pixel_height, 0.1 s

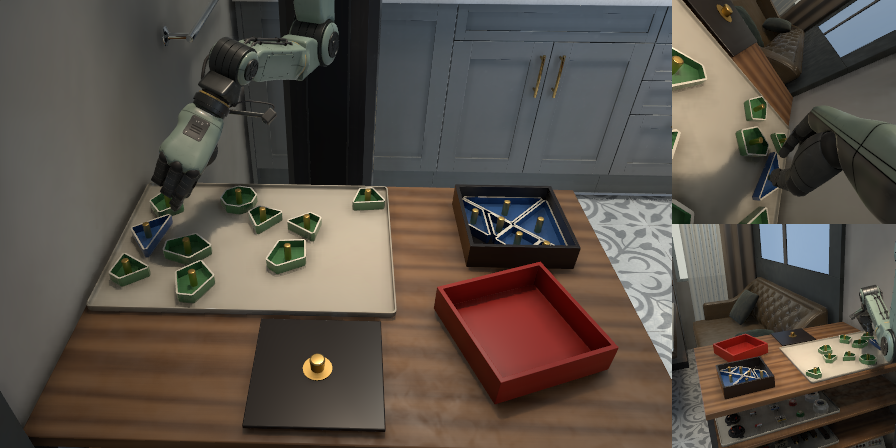R -284 607 852, -41 91 4, -21 -5 -98, 11, tips 20 35 149, 21 77 150, 8 52 90, -13 48 80. Camera 707, 0 62 79, 100 0 0

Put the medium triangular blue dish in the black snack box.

R156199093501500505501t500500500i500500500m500500500r500500499
